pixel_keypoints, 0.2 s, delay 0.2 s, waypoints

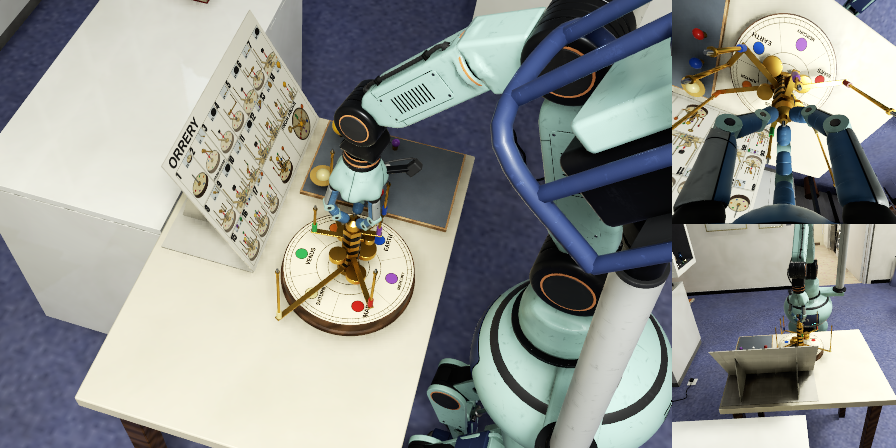R 32 -15 1312, -5 58 81, -35 75 -56, 16, tips 0 -16 147, 14 8 147, -14 8 147. Base. Camera 1265, 4 -57 -82

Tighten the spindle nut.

R523419500514476498522494502t500505500i496498500m505498500 B499500500
